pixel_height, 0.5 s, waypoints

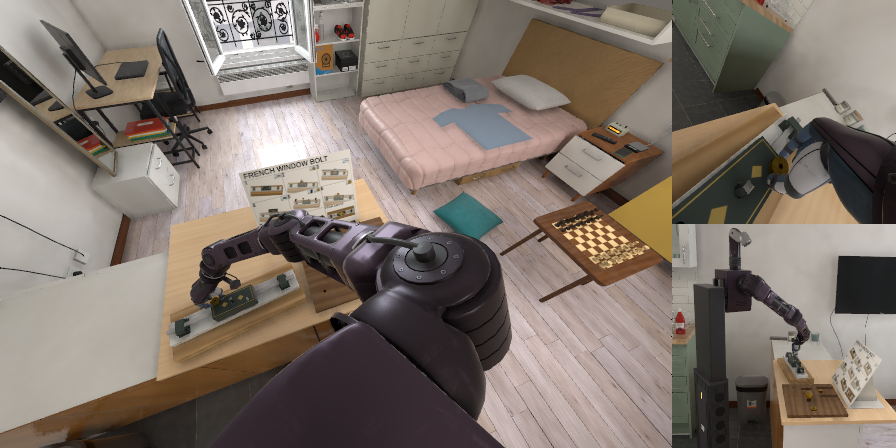R -370 698 199, 1 100 0, -79 0 -62, 12, tips 13 22 105, 13 56 105, 5 36 62, -8 34 55, -17 33 50. Base. Head -48 55. Camera 810, 0 82 57, 100 0 0

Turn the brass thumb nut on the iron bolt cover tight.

R214301111500558500488t502518495i503482494m500500495r500500497l501500496 B500500500
